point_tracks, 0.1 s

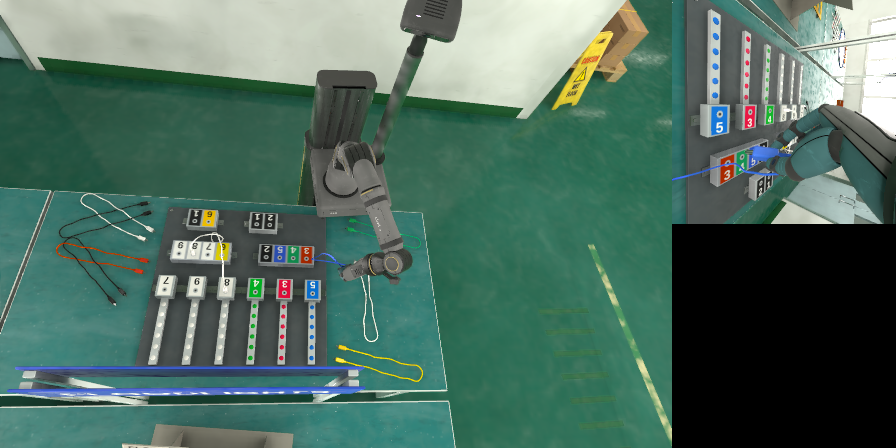R 27 139 1197, -29 -11 95, -87 44 -22, 1, tips 13 30 105, 18 49 106, 6 37 53. Base. Camera 1366, 15 -46 -88
0: (357.0, 276.5, 1.083)
1: (346.5, 265.7, 1.199)
2: (340.8, 268.7, 1.194)
3: (0.013, 0.030, 0.105)
4: (0.018, 0.049, 0.106)
5: (0.006, 0.037, 0.053)
base: (0.000, 0.000, 0.000)

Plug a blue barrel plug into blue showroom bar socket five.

0: (343.5, 288.8, 1.125)
1: (333.2, 274.2, 1.237)
2: (327.5, 276.3, 1.232)
3: (0.015, 0.042, 0.101)
4: (0.016, 0.036, 0.101)
5: (0.006, 0.038, 0.053)
